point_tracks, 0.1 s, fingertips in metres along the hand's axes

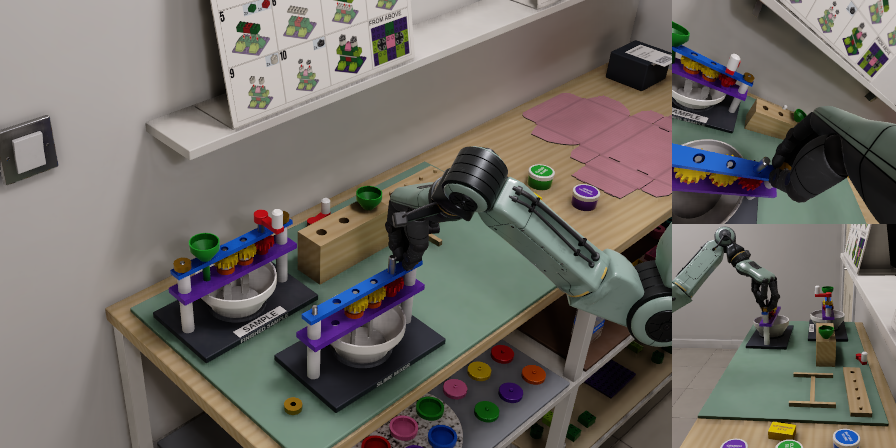R 113 48 1395, -6 78 63, -32 -61 73, 9, tips 24 42 148, 30 63 147, 9 77 151, -13 51 68. Base. Camera 1000, 3 -82 -57
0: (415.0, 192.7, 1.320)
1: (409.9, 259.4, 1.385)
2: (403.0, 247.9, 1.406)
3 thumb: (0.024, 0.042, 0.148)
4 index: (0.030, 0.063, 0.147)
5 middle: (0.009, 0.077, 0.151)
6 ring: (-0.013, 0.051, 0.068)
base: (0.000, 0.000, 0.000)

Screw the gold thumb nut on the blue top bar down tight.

0: (418.9, 190.9, 1.323)
1: (413.1, 255.9, 1.391)
2: (408.5, 247.9, 1.405)
3 thumb: (0.025, 0.070, 0.137)
4 index: (0.028, 0.056, 0.144)
5 middle: (0.007, 0.055, 0.142)
